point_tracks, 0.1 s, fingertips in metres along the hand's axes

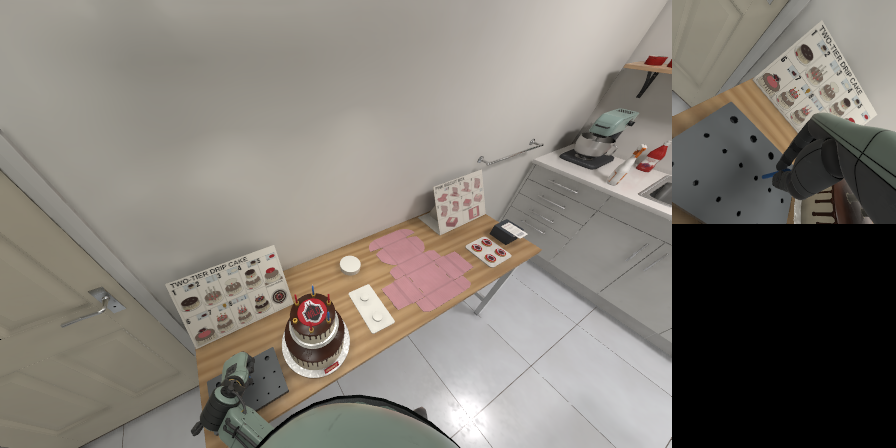R -301 524 825, 22 64 74, -48 -59 65, 0, tips 19 44 149, 22 66 151, 8 53 81, -13 50 72. Base. Head 13 42. Camera 1816, 0 -74 -67
0: (227.7, 369.7, 0.736)
1: (247.8, 379.2, 0.819)
2: (246.4, 373.3, 0.832)
3 thumb: (0.019, 0.044, 0.149)
4 index: (0.022, 0.066, 0.151)
5 middle: (0.008, 0.053, 0.081)
6 ring: (-0.013, 0.050, 0.072)
base: (0.000, 0.000, 0.000)
head: (0.224, 0.734)

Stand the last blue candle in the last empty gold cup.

0: (227.2, 359.7, 0.710)
1: (248.0, 370.6, 0.792)
2: (246.6, 364.7, 0.805)
3 thumb: (0.020, 0.049, 0.148)
4 index: (0.023, 0.061, 0.150)
head: (0.223, 0.734)
